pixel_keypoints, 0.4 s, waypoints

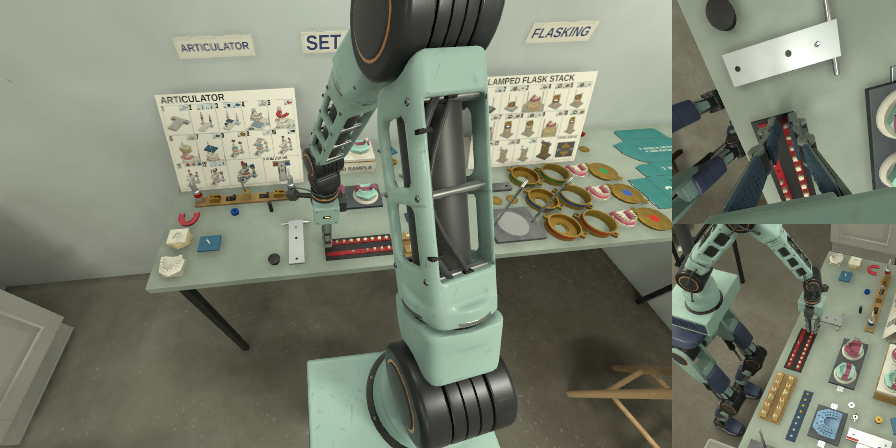R -26 40 777, 0 61 79, -10 -79 61, 16. Base. Camera 675, 0 -61 -79

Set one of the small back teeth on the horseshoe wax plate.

R489482510491529509489514509 B500500500
